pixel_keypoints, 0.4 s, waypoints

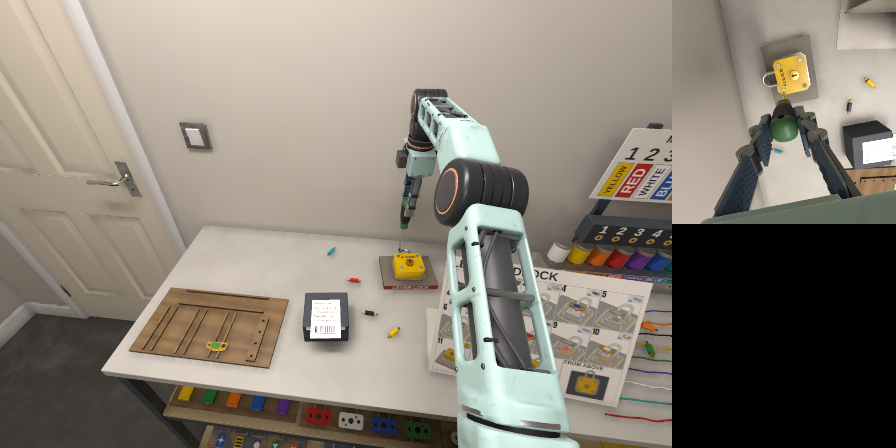R 203 -53 858, 0 75 66, 4 66 -75, 31. Base. Camera 773, 0 -77 -63

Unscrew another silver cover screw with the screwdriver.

R577419507570470493571478520 B500500500
